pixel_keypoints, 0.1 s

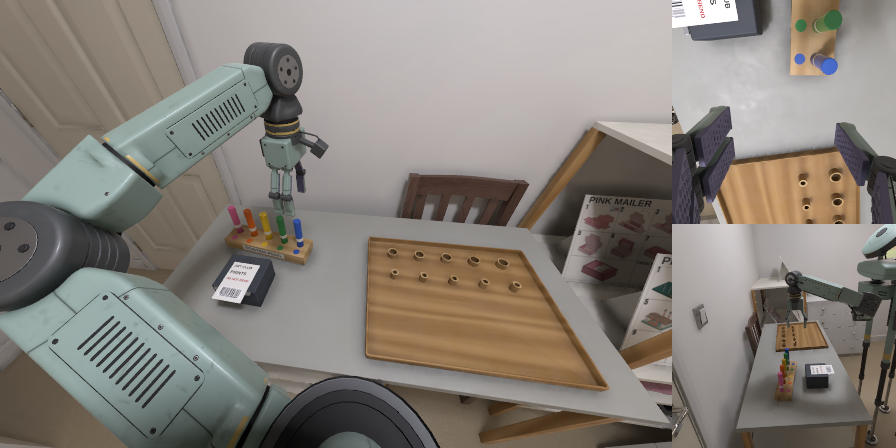R -98 -62 519, 0 74 67, 28 -64 71, 80. Base. Camera 580, 0 -74 -67

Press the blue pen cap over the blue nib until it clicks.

done
